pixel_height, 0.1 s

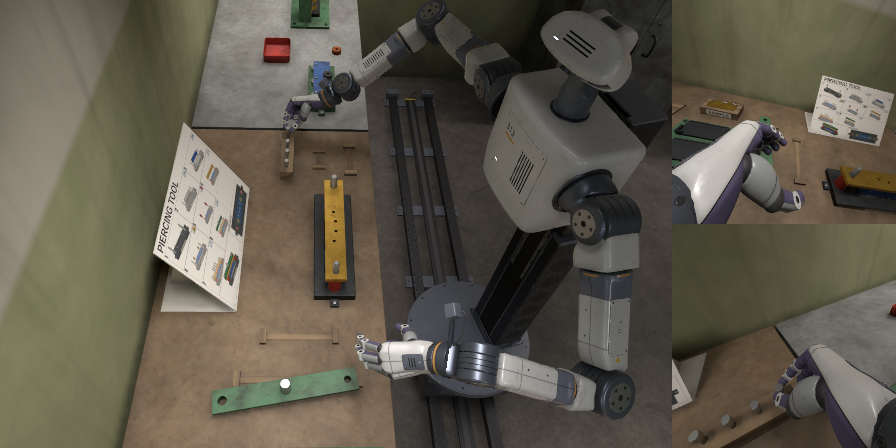R -98 1143 1274, -45 69 -57, -78 0 63, 1, tips 15 36 124, 16 60 126, 6 45 62, -10 42 56, -22 42 51. L 136 991 486, -28 65 71, 93 0 36, 70, tips 15 -4 124, 21 -90 125, 4 -90 126, -13 -89 122, -28 -92 108. Base. Camera 1219, 3 79 61, 100 -4 0

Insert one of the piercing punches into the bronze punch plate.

R288123088500500500499t501511496i502489496m500500500r500500500l500500500 L380333228500500500499t500500500r500500500l500501501 B500500500
